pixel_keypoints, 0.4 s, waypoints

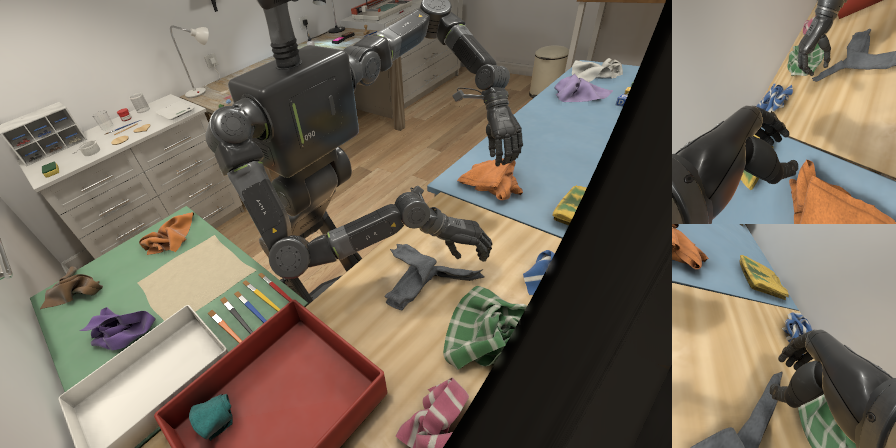R 344 73 1002, 35 72 59, 93 -24 -26, 38, tips 15 20 124, 21 72 125, 4 72 125, -12 73 122, -28 75 110. L 466 -194 1123, 17 80 58, -4 -58 81, 40, tips 15 -19 124, 21 -74 126, 4 -74 125, -13 -75 122, -27 -76 109. Base. Camera 1619, -17 -75 -64

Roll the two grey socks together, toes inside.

R586465533580516539603522521t500500500i500501500m500501500r500501500l500501500 L661340500653391503663407497t500500500m500500500l500500500 B500500500
